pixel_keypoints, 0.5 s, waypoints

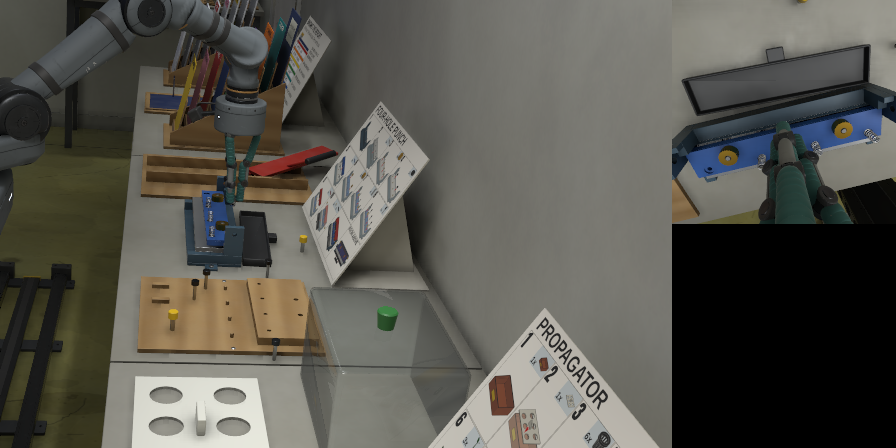R -208 -59 1947, -12 93 35, 63 34 -70, 10. Base. Camera 742, 12 -93 -35

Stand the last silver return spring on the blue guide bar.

R379345547372424544377428548 B500500500
